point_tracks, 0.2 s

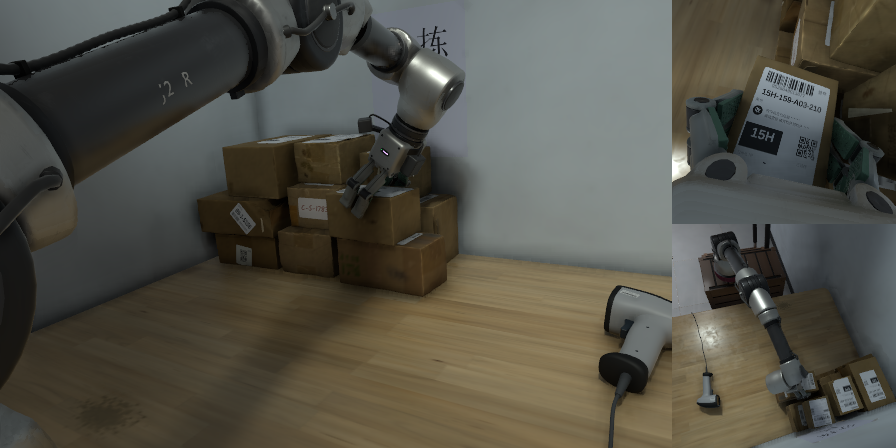R 62 -42 987, -38 74 55, 62 -24 75, 99. Camera 1115, -8 -96 -25
0: (397.6, 146.8, 0.920)
1: (349.4, 207.0, 0.942)
2: (386.4, 193.7, 1.031)

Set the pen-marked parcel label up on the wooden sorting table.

0: (397.3, 140.4, 0.917)
1: (350.6, 200.5, 0.942)
2: (384.7, 188.6, 1.024)
